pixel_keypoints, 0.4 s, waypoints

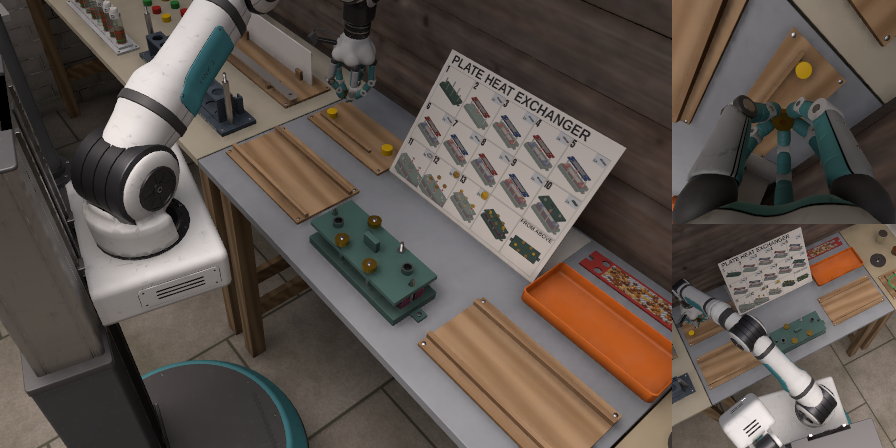R 32 -319 1411, -9 71 69, 92 -21 33, 21, tips 0 -19 146, 17 -5 147, 11 14 146, -11 15 146, -19 -7 146. Base. Camera 886, 2 -70 -71

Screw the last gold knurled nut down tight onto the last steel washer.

R533283409523359413531352415t500508496i487502493m493491495r507490494l511503494 B500500500
